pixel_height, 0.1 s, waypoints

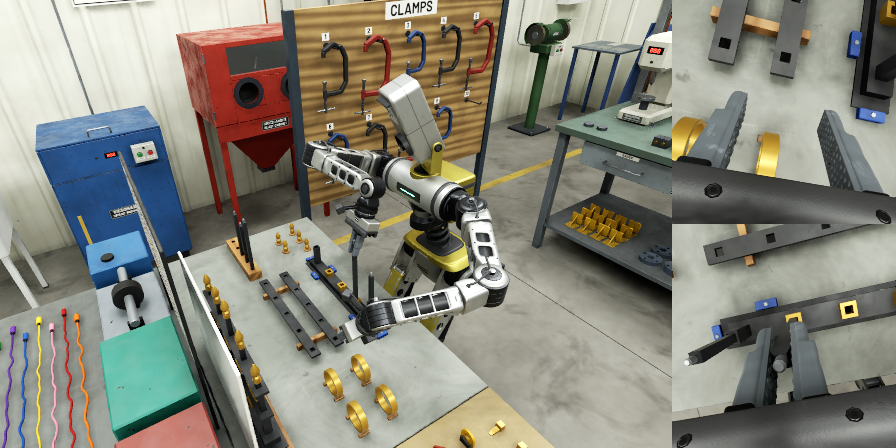R 22 774 1069, -29 94 -18, -51 0 86, 12. L 6 874 828, -32 79 53, 86 0 51, 55. Base. Camera 1019, -2 53 85, 100 4 0

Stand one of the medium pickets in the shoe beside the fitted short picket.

R353251241500499500488 L351331145500499499501 B500500500
